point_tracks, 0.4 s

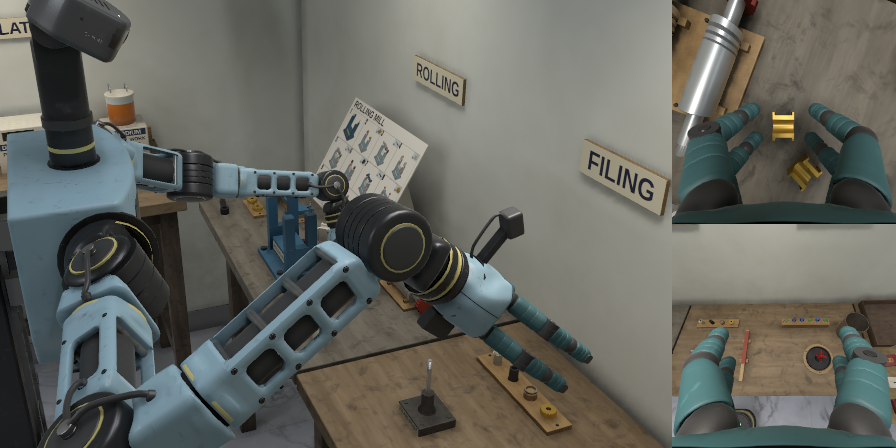R 199 111 803, 72 45 53, 36 41 -84, 112, tips 19 -66 131, 19 66 131, -19 66 131, -19 -66 131. L 49 128 1683, 28 95 11, -74 29 -60, 50, tips 19 33 131, 19 -33 131, -19 -33 131, -19 32 131. Base. Camera 1681, 0 -90 -44
0: (453.9, 282.5, 0.739)
1: (493.3, 299.1, 0.858)
2: (566.0, 366.1, 0.748)
3: (0.019, -0.066, 0.131)
4: (0.019, 0.066, 0.131)
5: (-0.019, 0.066, 0.131)
6: (-0.019, -0.066, 0.131)
10: (342.2, 229.5, 1.669)
11: (345.8, 287.6, 1.661)
12: (369.3, 276.7, 1.704)
13: (0.019, 0.033, 0.131)
14: (0.019, -0.033, 0.131)
15: (-0.019, -0.033, 0.131)
16: (-0.019, 0.032, 0.131)
base: (0.000, 0.000, 0.000)

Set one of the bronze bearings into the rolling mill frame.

0: (454.0, 282.4, 0.739)
1: (493.4, 299.1, 0.858)
2: (566.1, 366.1, 0.748)
10: (342.7, 233.8, 1.671)
11: (346.6, 291.7, 1.664)
12: (369.7, 280.8, 1.706)
14: (0.019, -0.032, 0.131)
15: (-0.019, -0.032, 0.131)
